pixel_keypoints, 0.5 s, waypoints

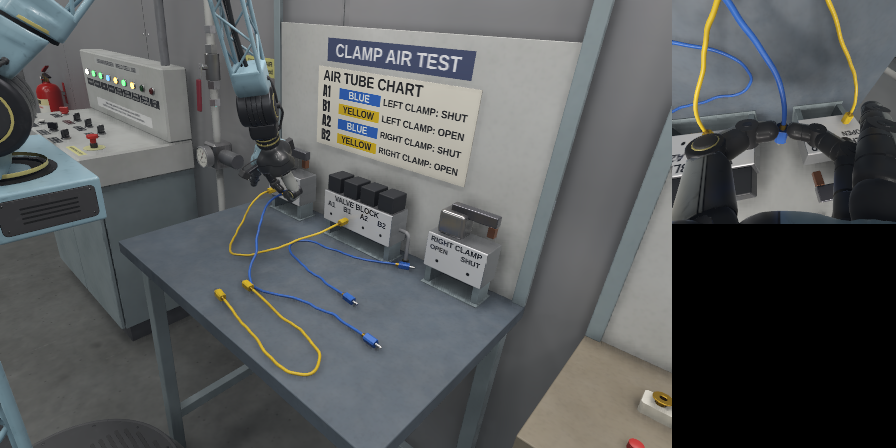R -143 -84 1186, 12 66 74, -67 -50 55, 9, tips 0 -19 158, 30 107 171, 0 14 160, -30 94 176. Camera 577, 5 -90 -43

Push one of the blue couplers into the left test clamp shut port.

R429418577438464577432459570t500514492i500500500m500478486r500500500
